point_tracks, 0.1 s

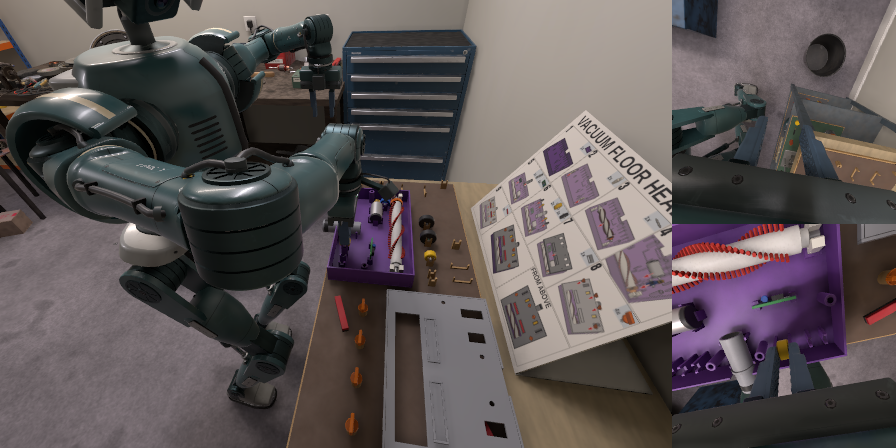R 19 24 634, 4 76 65, -15 65 -74, 13. L -37 -333 894, 4 74 67, 99 7 -13, 40. Base. Camera 507, -4 -75 -66
0: (343.1, 187.1, 0.555)
1: (345.2, 229.2, 0.646)
2: (343.2, 239.9, 0.621)
10: (319.6, 67.2, 0.813)
11: (332.4, 111.4, 0.890)
12: (312.6, 111.0, 0.897)
base: (0.000, 0.000, 0.000)

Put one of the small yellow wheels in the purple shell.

0: (343.2, 189.0, 0.558)
1: (345.2, 231.4, 0.647)
2: (343.4, 240.8, 0.626)
10: (319.6, 67.2, 0.813)
11: (332.4, 111.3, 0.890)
12: (312.6, 111.0, 0.897)
